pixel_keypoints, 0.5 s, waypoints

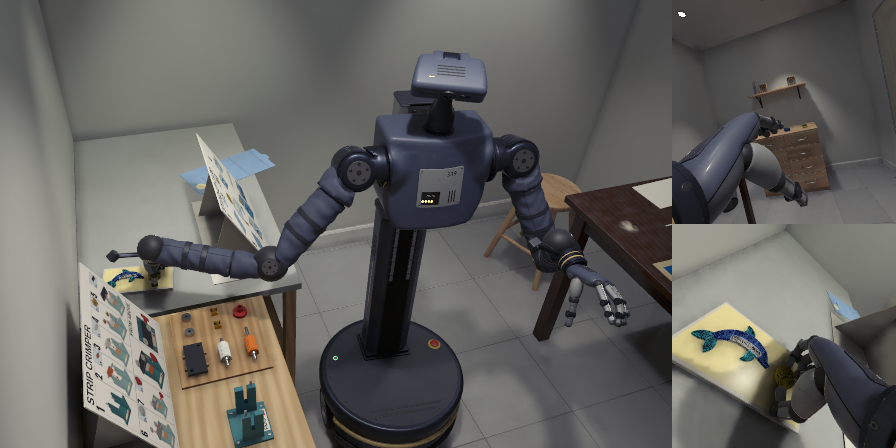R -527 155 1784, -5 78 62, -23 -61 76, 19, tips 17 22 106, 17 69 107, 6 44 70, -10 40 62, -21 39 56. L 557 212 1339, -11 96 -26, -48 18 86, 96, tips 15 12 123, 21 -106 124, 4 -106 125, -13 -107 122, -28 -104 102. Base. Camera 1257, 5 -79 -62

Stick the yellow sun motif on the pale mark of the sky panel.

R314529498320579501320571495t500503499i500496499m500500495r500500496l500501497 L751563500
